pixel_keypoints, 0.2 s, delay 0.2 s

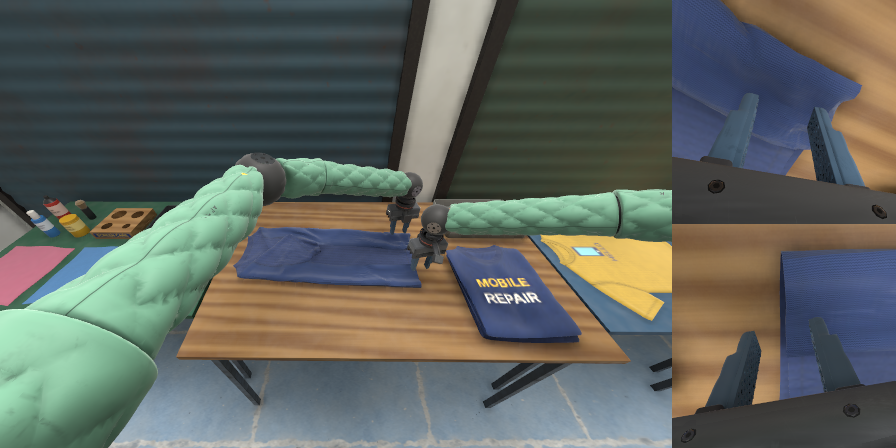R 291 144 826, 0 75 66, -98 13 -14, 40. L 248 25 947, 0 75 66, 98 -12 13, 41. Base. Head 0 41. Camera 1515, 0 -75 -67

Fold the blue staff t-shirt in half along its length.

R589533493590569487573568501 L578477518579511511564511522 B500500500 E500500
